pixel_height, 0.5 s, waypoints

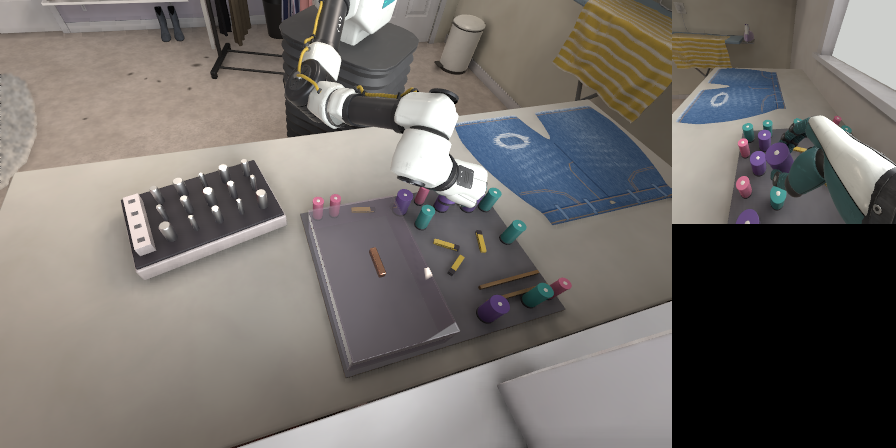R 279 462 440, 14 84 52, 98 -6 -16, 31, tips 15 24 124, 23 70 125, 6 71 125, -10 43 56, -22 42 50. Base. Camera 621, 6 82 57, 100 -8 0

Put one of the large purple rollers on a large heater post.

R440170174539501499485t501515496i499492498m500493498r500500499l501499501 B500500500
